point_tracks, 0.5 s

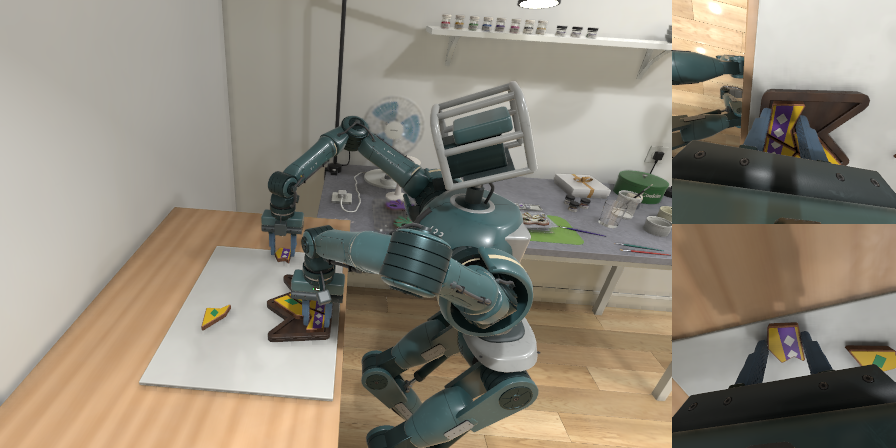R -153 77 1206, -6 87 49, 100 8 -2, 46. L -44 218 951, -6 87 49, -100 -9 4, 36. Base. Camera 695, 6 -87 -49
0: (281.8, 213.2, 1.147)
1: (270.6, 249.0, 1.206)
2: (293.4, 250.7, 1.205)
10: (317.7, 276.1, 0.893)
11: (303.5, 317.6, 0.952)
12: (328.1, 320.0, 0.950)
base: (0.000, 0.000, 0.000)

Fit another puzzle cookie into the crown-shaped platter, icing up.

0: (281.8, 213.1, 1.147)
1: (271.4, 248.9, 1.206)
2: (292.7, 250.5, 1.205)
10: (317.7, 276.2, 0.893)
11: (300.2, 317.4, 0.953)
12: (331.3, 320.5, 0.950)
